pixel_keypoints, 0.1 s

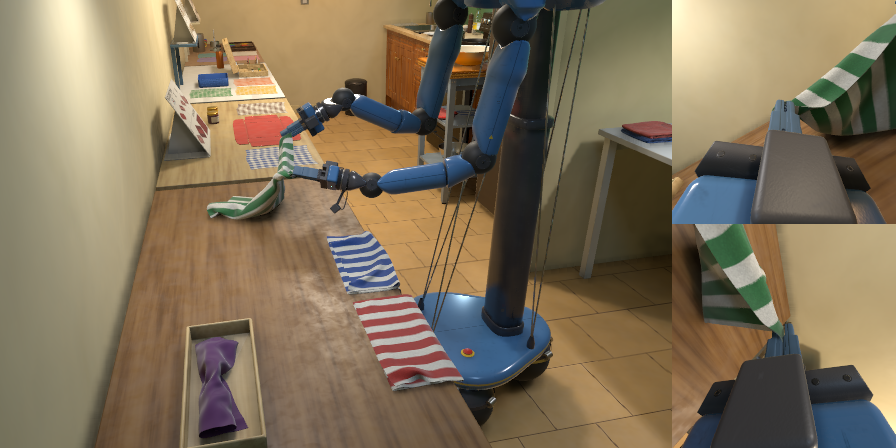R -167 -293 1838, -86 51 4, -47 -76 -46, 5. L -114 -156 1660, -98 -19 4, 1 20 98, 2. Base. Camera 1540, -2 -91 -42

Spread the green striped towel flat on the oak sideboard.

R488347508458378507456372509 L509434503470425501470423506 B500500500
